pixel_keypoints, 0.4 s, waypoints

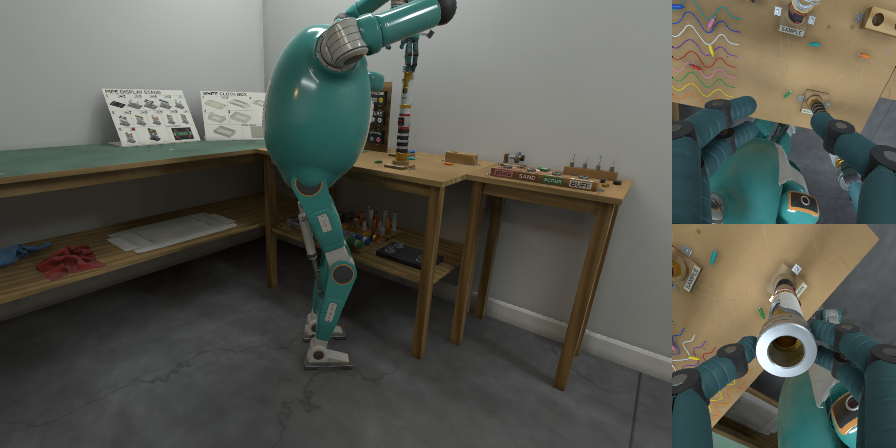R 281 -602 1513, -2 95 32, 2 32 -95, 39, tips 0 -28 145, 12 28 147, -12 29 147. L 251 -761 1678, -3 94 33, 87 19 -46, 43, tips 0 30 146, 12 -30 146, -12 -29 147. Base. Camera 1074, 3 -95 -32

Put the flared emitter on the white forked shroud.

R573221503570272498572272508t500513496i500490497m500489497 L560186500563232502552233498t500500500i500501500m500500500 B500500500
